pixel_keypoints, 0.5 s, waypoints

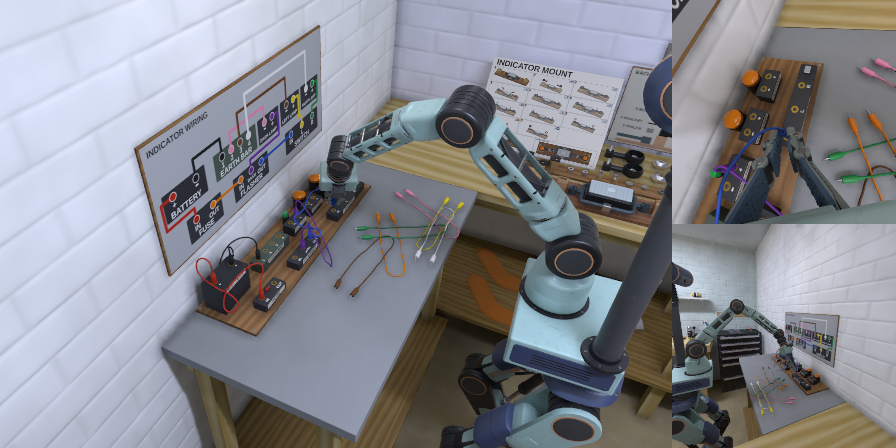R -6 -72 1549, -8 34 94, 100 0 8, 11. Base. Camera 1009, 0 -77 -63

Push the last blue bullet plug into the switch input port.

R500442506494467506500467505 B500500500
